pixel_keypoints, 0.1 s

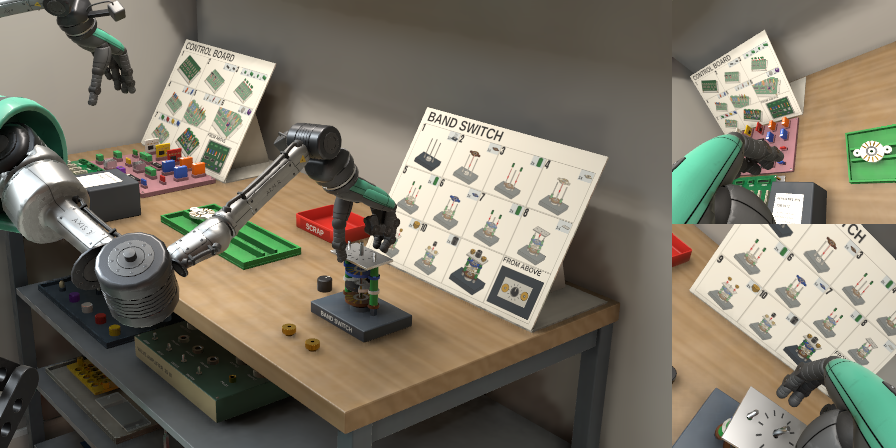R 41 38 1524, 0 94 34, 79 -21 58, 63, tips 15 8 124, 24 86 125, 6 86 126, -10 40 63, -22 39 57. L -425 -248 1824, -1 94 34, -39 31 -87, 96, tips 15 12 123, 21 -106 124, 4 -106 125, -13 -107 122, -28 -104 102. Base. Camera 1525, 1 -94 -34

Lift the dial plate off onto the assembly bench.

R525429500502546499545528501t500500500i500500500m500500500r500501502l501500502 L272209500 B500500500
